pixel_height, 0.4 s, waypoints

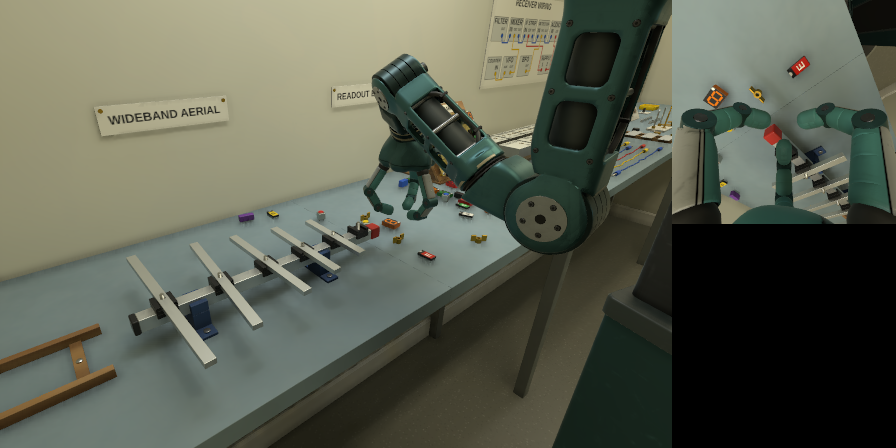R 123 285 630, -1 100 0, -48 -1 -88, 33, tips 0 -25 137, 21 12 137, -21 12 136. Base. Camera 368, 0 44 90, 100 0 0

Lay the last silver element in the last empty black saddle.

R445205069500559498501t500500500i500500500m499501501 B500500500
